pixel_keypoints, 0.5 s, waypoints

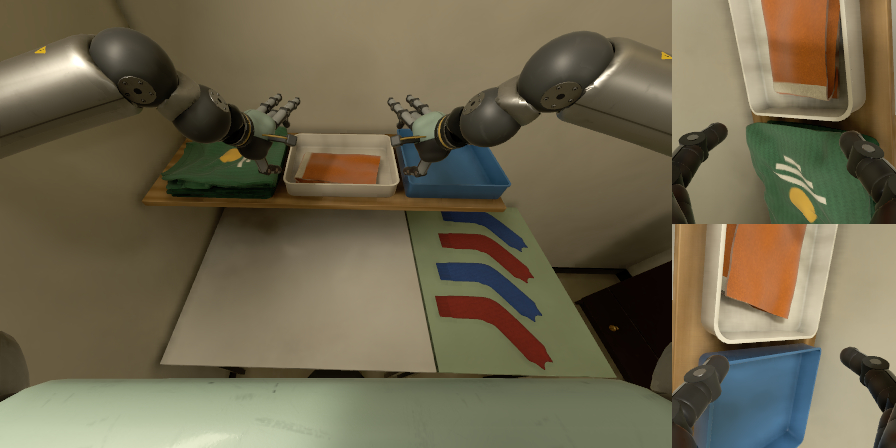R 164 -181 552, -23 -14 96, -21 -96 -19, 88, tips 0 -54 145, 23 102 129, 0 52 147, -23 102 129. L -132 -185 556, 25 -13 96, -25 95 19, 89, tips 0 54 145, 23 -102 129, 0 -53 147, -23 -103 129. Base. Head 0 53. Camera 1663, 0 -60 -80

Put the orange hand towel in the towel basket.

R604375486573423493566348478t500499500i500500500m500500500r500500500 L410371485437421492447346478t500501500i500500500m500500500r500500500 B500500500 E499500
